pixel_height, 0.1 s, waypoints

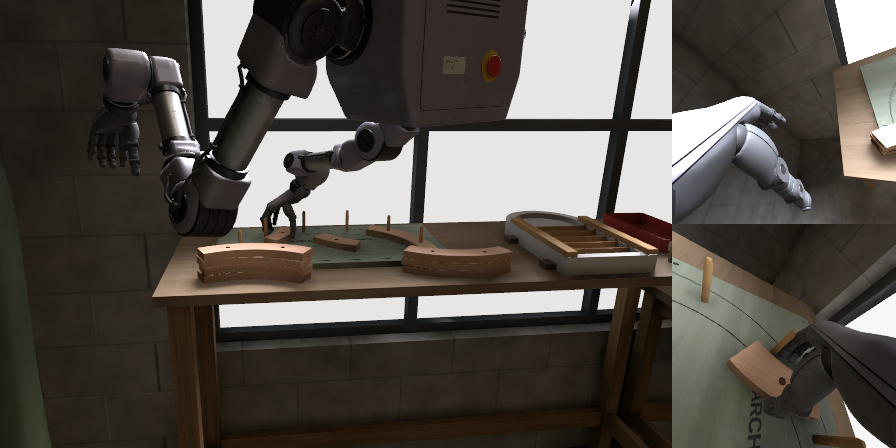R -163 473 1487, 0 100 0, -95 0 30, 64, tips 15 7 125, 24 86 126, 5 86 125, -14 86 122, -36 86 109. L -442 202 1084, 0 100 0, 63 0 -78, 96, tips 15 12 123, 26 -105 124, 5 -106 125, -16 -106 122, -40 -102 103. Base. Camera 493, 0 29 96, 100 -1 0

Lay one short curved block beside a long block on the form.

R279232019501500500499t500500500i500500500m500498500r500499500l500500500 L125165291 B500500500
